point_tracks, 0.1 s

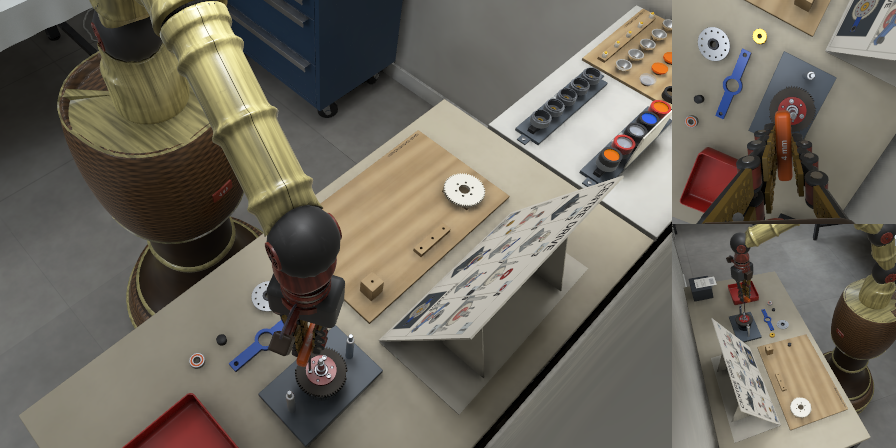R -41 177 888, -2 57 82, 95 26 -16, 14. Base. Camera 1039, 1 -56 -83
0: (306.0, 304.1, 0.790)
1: (297.1, 337.0, 0.891)
2: (318.7, 343.6, 0.886)
base: (0.000, 0.000, 0.000)

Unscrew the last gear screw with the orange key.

0: (306.1, 304.9, 0.789)
1: (303.6, 336.2, 0.892)
2: (312.0, 345.7, 0.884)
